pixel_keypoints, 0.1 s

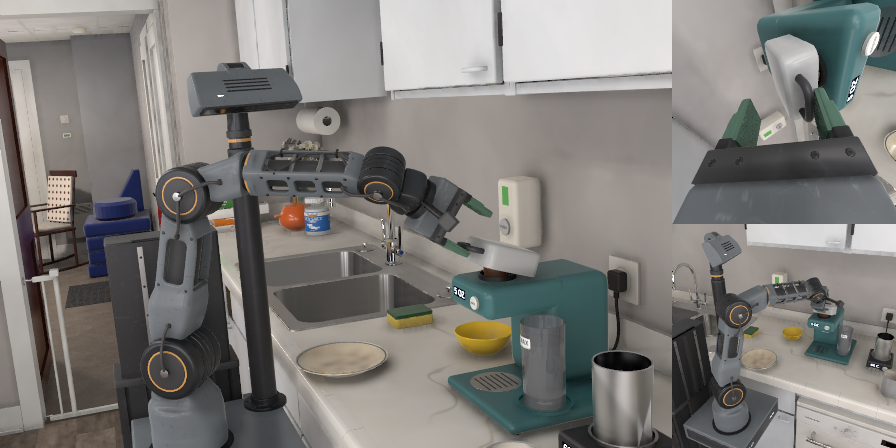R 227 11 1237, 81 47 34, -49 87 -2, 66. Camera 550, -7 -98 -18

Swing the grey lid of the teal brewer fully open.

R584433500650450500629513501
